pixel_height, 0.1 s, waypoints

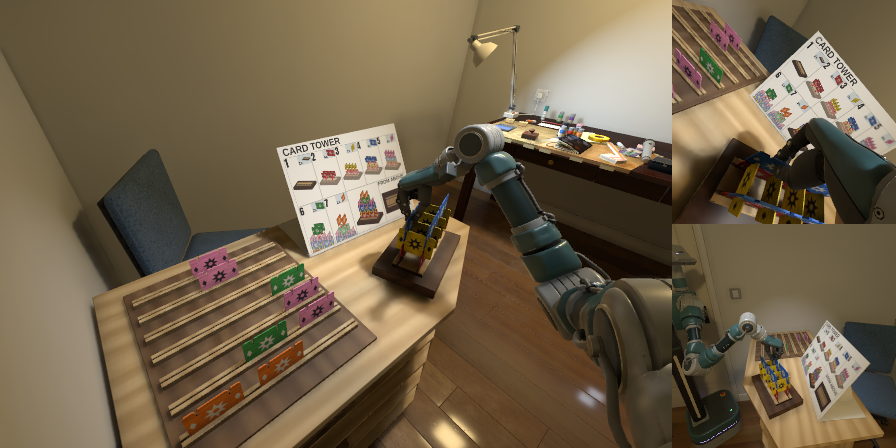R 185 387 612, 2 100 1, -81 1 59, 0, tips 14 35 125, 22 48 125, 7 52 125, -10 42 56, -22 42 51. Base. Camera 544, 1 56 83, 100 -2 0

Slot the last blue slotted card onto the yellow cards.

R409214159501500501500t500500500i500504501m500502500r500499501l501499501 B500500500
